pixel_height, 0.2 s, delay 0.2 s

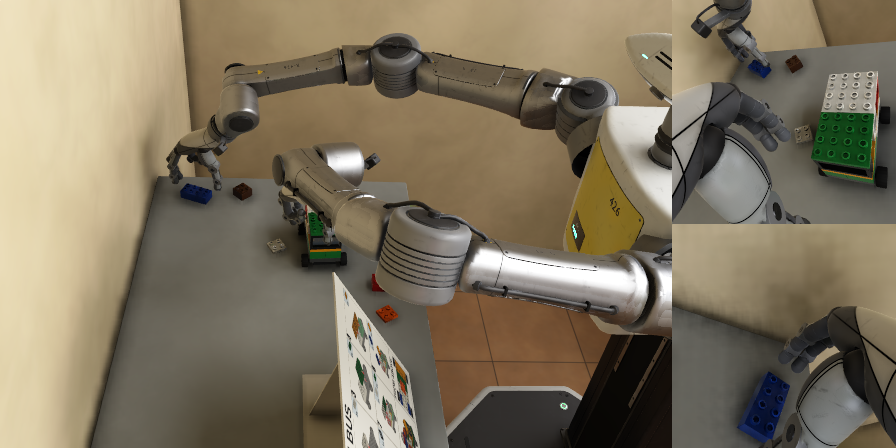R -255 1027 1287, 1 100 -1, -94 2 34, 80, tips 11 3 134, 26 99 135, 7 100 135, -11 44 71. L 7 926 1039, 15 99 0, 71 -10 -70, 75, tips 11 -5 133, 26 -97 135, 7 -96 135, -11 -43 71. Base. Camera 1076, 4 66 75, 100 -6 0

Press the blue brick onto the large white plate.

R194181043501501501499t500500500i500500500m500500500r500500500 L308246092502502501501t500499500i500500500m500500500r500500500 B500500500
